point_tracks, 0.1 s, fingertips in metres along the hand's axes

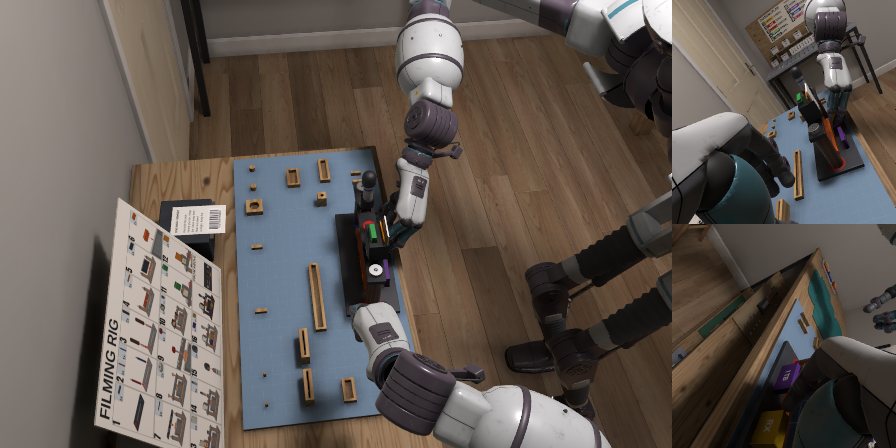R 100 18 1383, -53 54 65, 7 80 -60, 30, tips 21 23 153, 22 93 155, 9 54 93. L 63 207 1073, -9 44 89, 34 86 -39, 37, tips 21 -29 153, 34 -86 155, 9 -87 154. Base. Camera 1167, 1 -61 -79
0: (416.0, 199.8, 1.305)
1: (380.4, 222.1, 1.398)
2: (383.2, 241.0, 1.368)
3 thumb: (0.021, 0.023, 0.153)
4 index: (0.022, 0.093, 0.155)
5 middle: (0.009, 0.054, 0.093)
10: (384.2, 326.2, 0.966)
11: (379.1, 363.6, 1.062)
12: (366.8, 331.7, 1.084)
13 thumb: (0.021, -0.029, 0.153)
14 index: (0.034, -0.086, 0.155)
15 middle: (0.009, -0.087, 0.154)
base: (0.000, 0.000, 0.000)

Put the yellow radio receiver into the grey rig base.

0: (412.6, 183.9, 1.288)
1: (382.9, 208.1, 1.389)
2: (384.4, 227.1, 1.358)
4 index: (0.021, 0.092, 0.155)
5 middle: (0.009, 0.055, 0.092)
10: (384.6, 326.1, 0.966)
11: (379.3, 363.4, 1.063)
12: (367.1, 331.6, 1.084)
14 index: (0.033, -0.086, 0.155)
